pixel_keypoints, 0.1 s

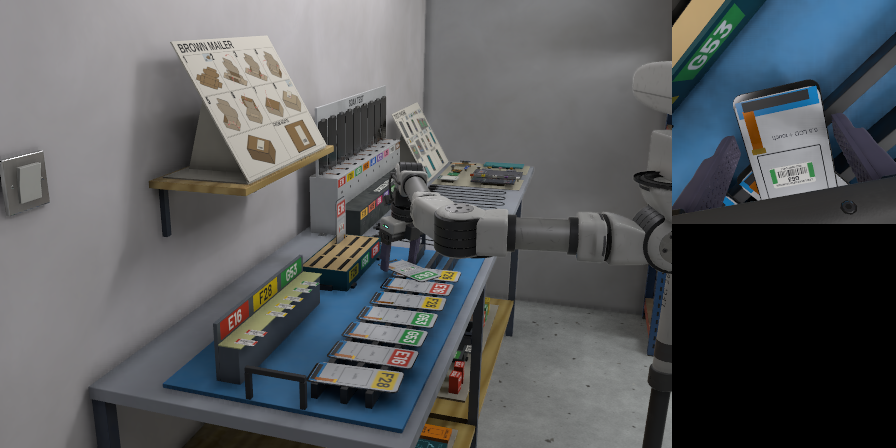R 155 93 1727, -8 92 39, 80 -18 58, 81. Camera 632, -1 -96 -28

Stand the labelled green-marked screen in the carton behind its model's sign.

R567489500548561502574550498
